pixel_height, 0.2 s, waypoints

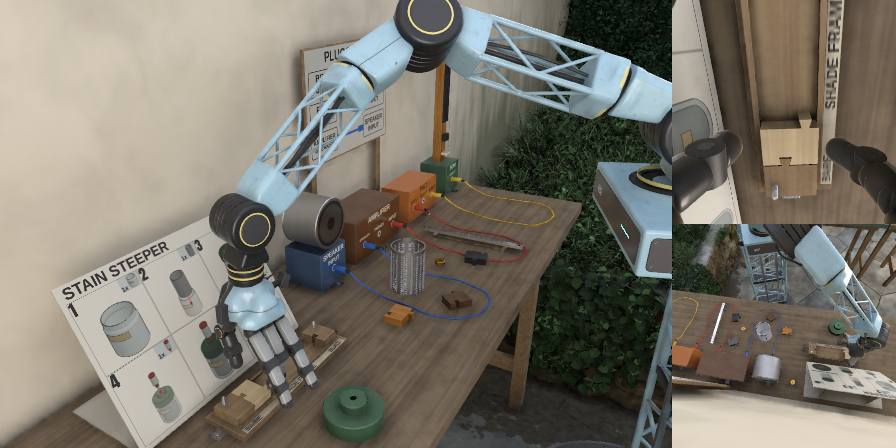R -166 622 792, -2 100 -4, 78 -1 -62, 67, tips 0 -46 176, 30 111 168, 0 45 178, -30 109 169. Camera 690, -1 40 92, 100 3 0

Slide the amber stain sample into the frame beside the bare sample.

R261345093494516515508t500496500i500509493m500504500r500514489
